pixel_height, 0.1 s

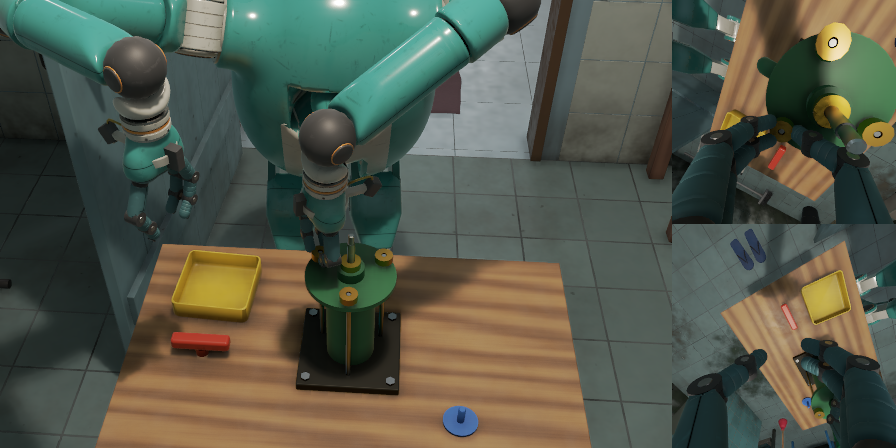R -235 747 835, 0 100 0, 48 0 88, 37, tips 0 -27 145, 12 26 146, -12 26 146. L -27 847 872, -6 99 15, 33 16 -93, 14, tips 0 15 144, 12 -16 146, -12 -15 146. Base. Camera 1049, 0 67 74, 100 1 0

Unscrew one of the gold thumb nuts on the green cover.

R164217302500500500501t500500500i500500500m500500500 L321250203500500500486t500480490i500517493m500517492 B500500500
